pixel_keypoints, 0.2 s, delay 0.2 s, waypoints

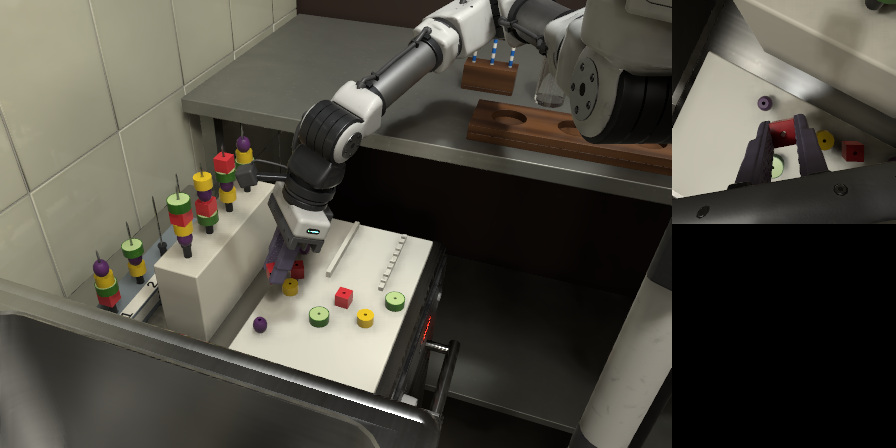R -88 65 860, -37 82 45, -34 -56 75, 21. Base. Camera 664, 1 -81 -59

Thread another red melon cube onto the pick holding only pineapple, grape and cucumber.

R453358429429488432420467429 B500500500
